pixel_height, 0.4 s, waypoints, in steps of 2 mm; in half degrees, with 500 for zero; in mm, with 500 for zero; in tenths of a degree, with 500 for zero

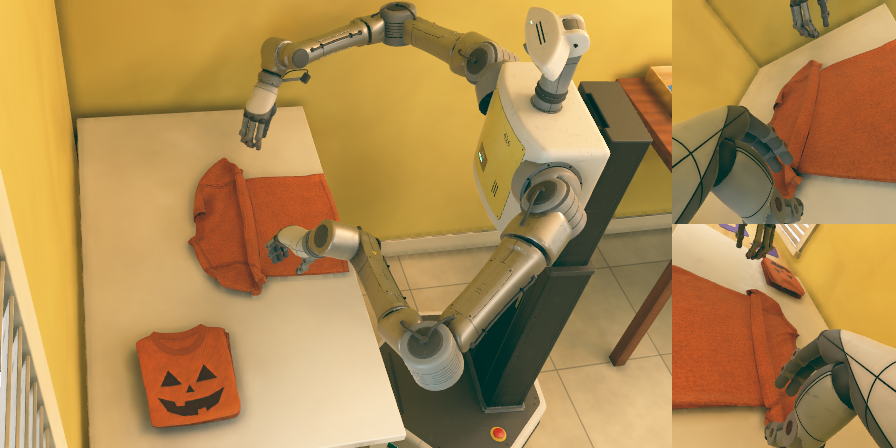R -27 1467 1673, -3 100 -6, -36 -7 -93, 38, tips 14 24 134, 25 78 135, 7 78 136, -11 78 131. L 73 1467 1251, -5 100 5, 73 7 -68, 38, tips 14 -23 134, 25 -78 135, 6 -78 136, -12 -79 131. Base. Camera 2365, 9 72 68, 99 -12 0

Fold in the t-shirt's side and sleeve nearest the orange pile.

R316156432503522498501t499500500i500500500m500500500r500500500 L349250432496478497501t500500500i500500500m500500500r500501500 B500500500
